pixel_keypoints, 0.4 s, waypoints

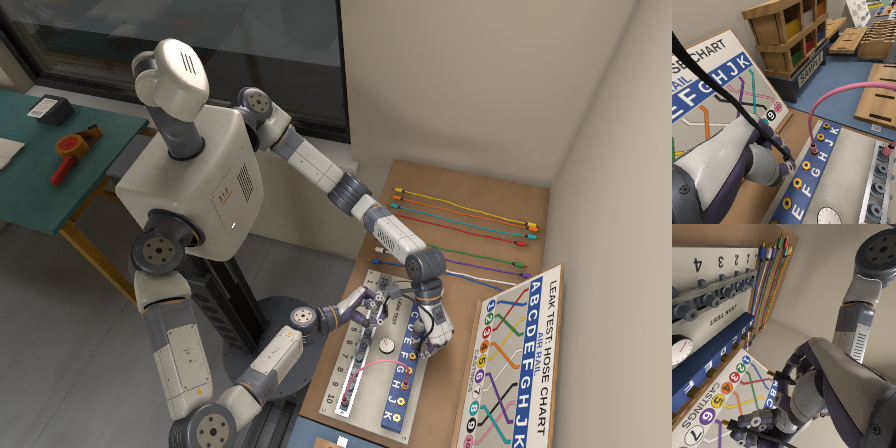R 132 224 1110, 95 30 2, 24 -80 55, 1, tips 18 35 106, 18 57 109, 6 45 63, -10 42 56, -22 42 51. L 202 305 1074, -24 72 65, -54 -66 52, 3, tips 15 -34 124, 16 -57 126, 6 -45 63, -10 -42 56, -22 -41 51. Base. Camera 1203, -8 -58 -81

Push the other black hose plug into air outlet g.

R506610500551635502552628499t503525481i507474479m500500500r500500500l500500500 L601643501580681499584689502t502486496i503515495m500501501r500500500l500500500 B500500476
